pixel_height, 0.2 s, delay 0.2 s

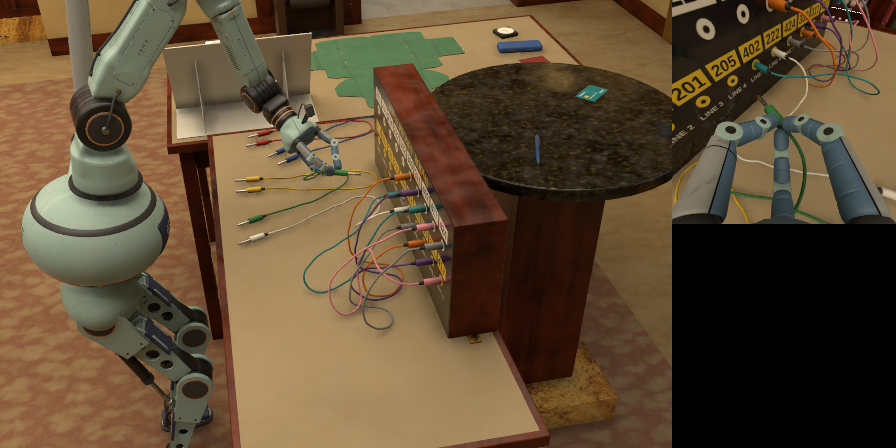R -53 956 1549, 63 50 -59, -77 44 -46, 6, tips 0 -17 148, 8 1 145, -9 1 145. Base. Camera 1085, -2 58 81, 100 4 0

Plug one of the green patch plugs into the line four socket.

R357179106489471494497t500502499i484497492m515497491 B500500500
